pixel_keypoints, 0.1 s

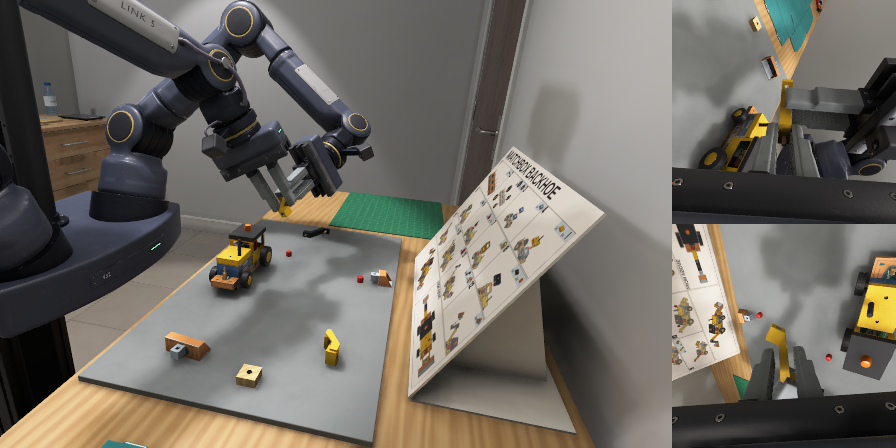R -91 -39 673, 43 78 46, -90 34 27, 19. L -88 -49 708, -53 63 -57, -43 -78 -46, 11. Base. Camera 369, 7 -94 -35

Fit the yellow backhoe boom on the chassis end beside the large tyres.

R401356487451446488430458488 L486403500446449502453466498 B500500500
